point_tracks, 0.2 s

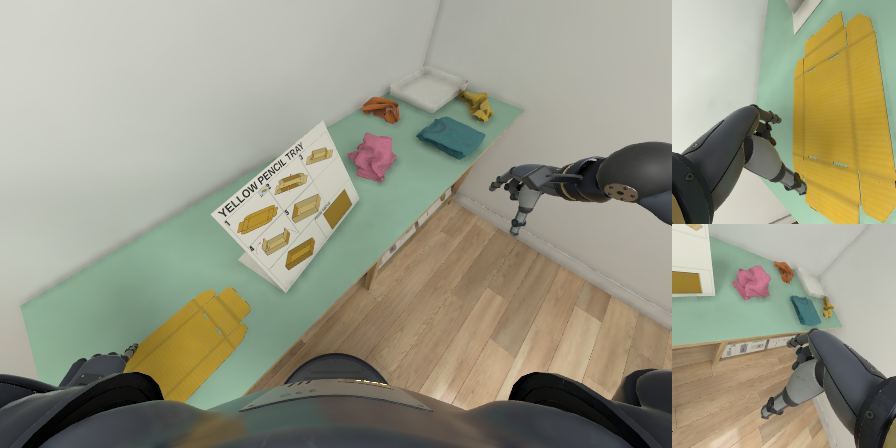R 360 -37 516, 0 57 82, 0 -82 57, 72, tips 15 -12 123, 15 106 123, 6 43 75, -10 40 66, -21 39 59. L -452 320 498, -42 50 76, -7 82 -57, 72, tips 15 12 123, 16 -106 124, 6 -43 75, -10 -40 66, -22 -39 60. Base. Head 0 55. Camera 674, 0 -57 -82
0: (542.3, 162.3, 0.418)
1: (511.9, 223.5, 0.490)
2: (494.6, 190.2, 0.542)
3: (0.015, -0.012, 0.123)
4: (0.015, 0.106, 0.123)
5: (0.006, 0.043, 0.075)
6: (-0.010, 0.040, 0.066)
7: (-0.021, 0.039, 0.059)
10: (98.6, 376.4, 0.408)
11: (103.5, 405.0, 0.472)
12: (129.5, 352.5, 0.525)
13: (0.015, 0.012, 0.123)
14: (0.016, -0.106, 0.124)
15: (0.006, -0.043, 0.075)
16: (-0.010, -0.040, 0.066)
17: (-0.022, -0.039, 0.060)
base: (0.000, 0.000, 0.000)
head: (0.000, 0.960)

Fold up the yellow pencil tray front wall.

0: (542.4, 162.3, 0.418)
1: (511.9, 223.4, 0.490)
2: (494.7, 190.3, 0.542)
3: (0.015, -0.011, 0.124)
4: (0.015, 0.105, 0.124)
6: (-0.010, 0.041, 0.066)
7: (-0.021, 0.039, 0.060)
10: (98.8, 376.4, 0.408)
11: (103.7, 405.0, 0.472)
12: (129.7, 352.5, 0.525)
base: (-0.002, 0.000, 0.005)
head: (-0.002, 0.959)
